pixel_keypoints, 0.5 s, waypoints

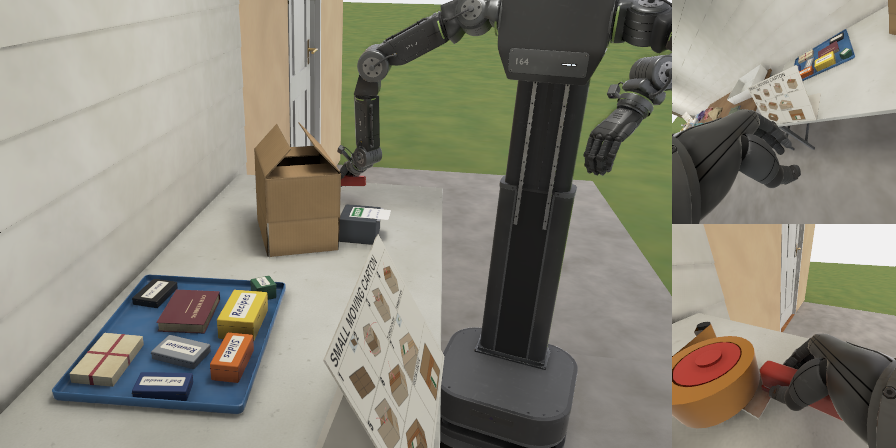R -2 -145 2065, -62 68 39, 15 -39 91, 16, tips 13 25 104, 13 53 105, 2 53 105, -11 48 102, -23 56 91. L 523 -114 1193, -1 92 39, 87 -19 46, 24, tips 13 -21 104, 18 -58 106, 3 -57 106, -10 -58 102, -23 -60 92. Base. Camera 746, 1 -92 -40

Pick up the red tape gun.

R551414440530449463533447454t504534483i503480491m501489495r501496498l500500500 L773324500768411500753416500t500500500i499501500m500499500r500499500l500499500 B500500500
